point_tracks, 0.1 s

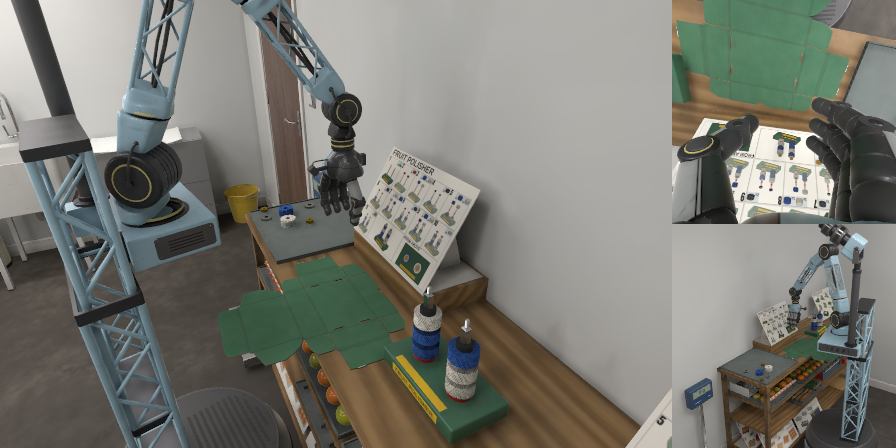R 26 -35 1155, 5 89 45, -48 -38 79, 69, tips 0 -47 176, 30 44 178, 0 45 178, -30 45 178. Base. Camera 740, -5 -89 -45
0: (342.8, 168.4, 1.101)
1: (352.8, 216.0, 1.120)
2: (336.7, 204.6, 1.190)
3: (0.000, -0.047, 0.176)
4: (0.030, 0.044, 0.178)
5: (0.000, 0.045, 0.178)
6: (-0.030, 0.045, 0.178)
base: (0.000, 0.000, 0.000)

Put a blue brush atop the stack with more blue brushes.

0: (334.1, 166.4, 1.151)
1: (343.8, 211.9, 1.171)
2: (328.3, 201.2, 1.240)
4: (0.030, 0.045, 0.178)
